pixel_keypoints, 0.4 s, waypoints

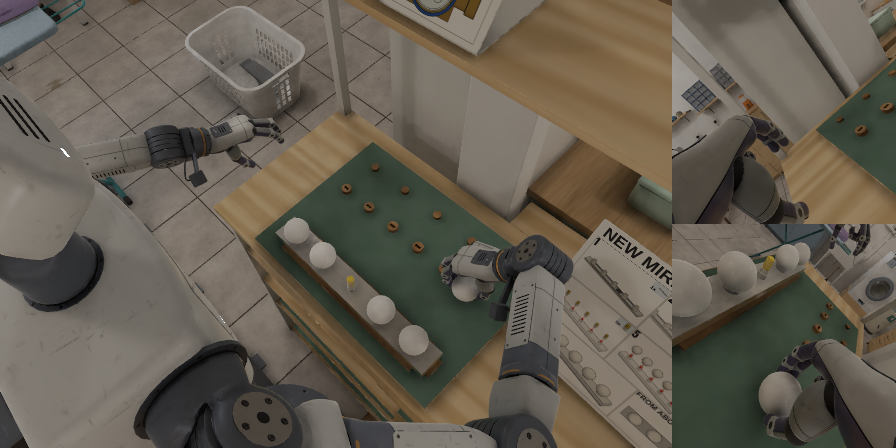R 260 125 1032, 12 51 85, -80 -46 39, 48, tips 15 17 124, 24 80 125, 6 79 125, -10 40 64, -21 39 58. L -160 -165 1162, 51 23 83, -72 65 25, 71, tips 15 -4 124, 23 -90 125, 6 -90 125, -10 -40 66, -21 -39 60. Base. Camera 1022, -12 -51 -85

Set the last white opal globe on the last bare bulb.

R637539472642594478619573472t501515498i499490499m500491498r500500496l501500497 L392358500413412501443366499t500501500r500500500l500500500 B500500500
